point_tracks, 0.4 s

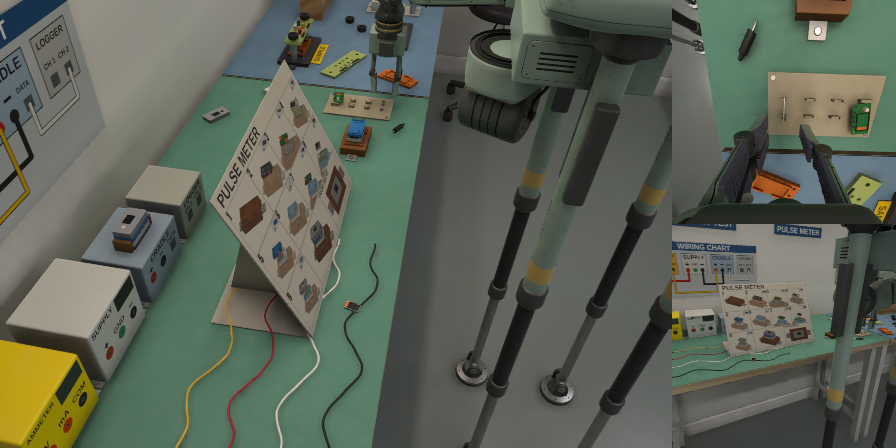R 121 -345 1458, -1 73 68, -99 -12 12, 40. Base. Camera 1550, 1 -73 -68
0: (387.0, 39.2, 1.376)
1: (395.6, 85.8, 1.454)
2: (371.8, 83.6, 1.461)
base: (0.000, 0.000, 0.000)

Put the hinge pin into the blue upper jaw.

0: (386.9, 45.5, 1.388)
1: (390.4, 91.1, 1.467)
2: (376.8, 89.7, 1.472)
